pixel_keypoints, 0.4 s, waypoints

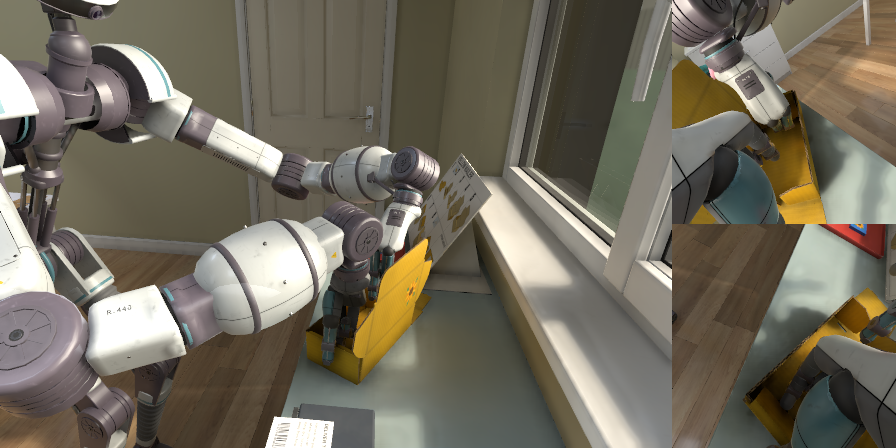R -2 241 760, -17 98 -9, 27 13 95, 30, tips 22 18 152, 24 82 152, 9 54 88. L 103 117 904, -6 87 48, 35 -43 83, 84, tips 22 14 152, 22 -127 154, 8 -55 93. Base. Camera 1346, 1 -92 -39

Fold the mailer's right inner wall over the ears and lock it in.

R507604504494700497501693505t500502500i498516503m500500499 L546533489560575490538618509t500500500i500498499m500500500 B500500500
